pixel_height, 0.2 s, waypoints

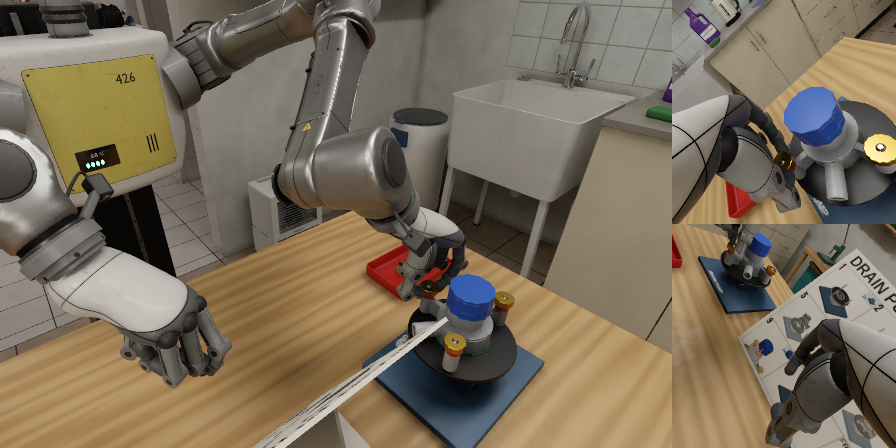R -163 344 270, 0 100 0, 97 0 -26, 23, tips 15 24 122, 17 78 124, 7 47 80, -11 44 71. L 129 370 415, 0 100 1, -85 1 -52, 8, tips 17 -33 122, 21 -68 124, 7 -47 72, -11 -44 64. Base. Camera 477, 0 53 85, 100 0 0

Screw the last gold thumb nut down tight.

R178365132500500500499t500500500i500500500m500500500r500500500 L427289108499537500492t502482494i501517491m500500497r500499498 B500500500
